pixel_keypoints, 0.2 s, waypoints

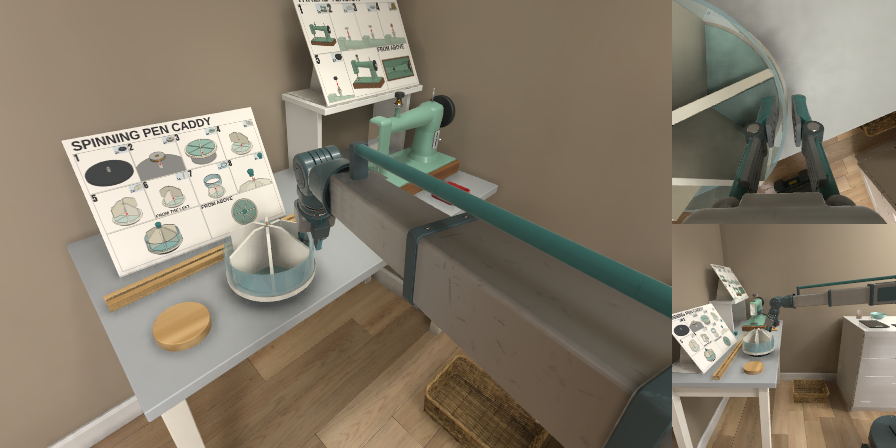R -53 42 761, -11 57 81, 94 -19 27, 15. Base. Camera 541, 2 -82 -56

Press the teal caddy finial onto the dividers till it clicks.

R478457475467513477482508478 B500500500
